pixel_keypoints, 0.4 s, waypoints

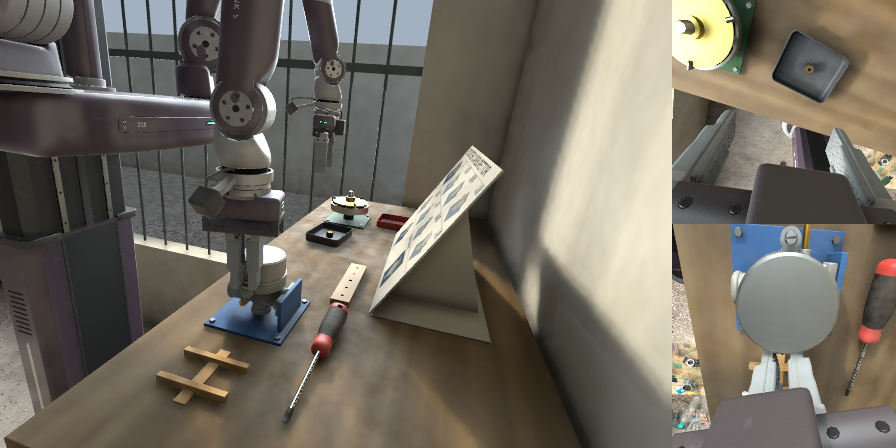R -125 74 479, -8 94 32, 100 8 0, 13. L -32 -150 882, -8 94 32, -13 31 -94, 90. Base. Camera 325, 9 -94 -32

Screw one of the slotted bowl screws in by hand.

R409453499403578499416579499 L490338500 B500500500
